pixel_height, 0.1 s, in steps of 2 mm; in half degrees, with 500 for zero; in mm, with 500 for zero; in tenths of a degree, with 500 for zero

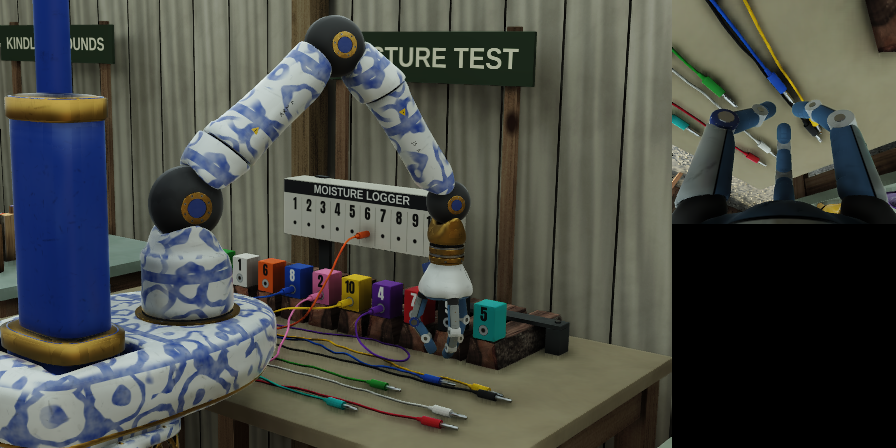R 189 511 1643, 0 100 -1, 96 0 -28, 23, tips 0 -19 147, 17 10 146, -17 10 146. Base. Camera 1364, 0 18 98, 100 -1 0

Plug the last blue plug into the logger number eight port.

R437347424500499500500i500500500m500500500
